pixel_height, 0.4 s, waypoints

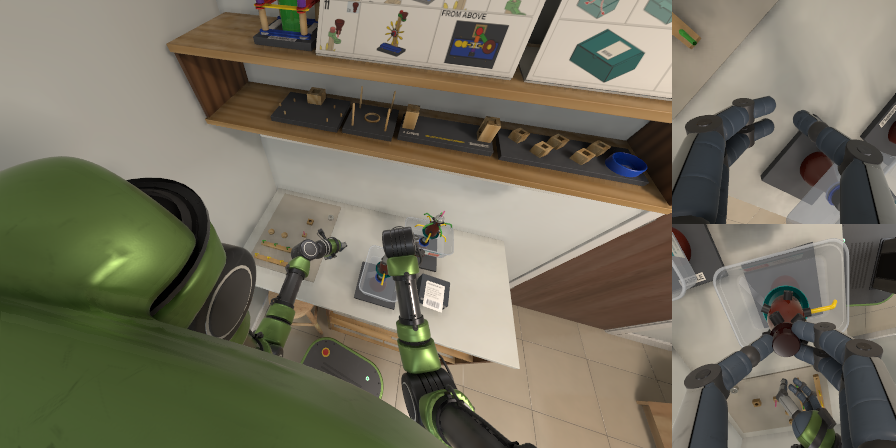R 192 725 339, 0 100 0, -44 0 -90, 15, tips 0 -16 144, 12 16 146, -12 15 146. L 2 875 436, 21 93 31, 88 -32 35, 16, tips 0 17 145, 12 -16 147, -12 -16 147. Base. Camera 1019, 0 83 55, 100 0 0

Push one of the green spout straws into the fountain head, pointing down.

R389256294500500500486t500520491i500481492m500482493 L317249108466452488501t500501500i500500500m500501500 B500500500
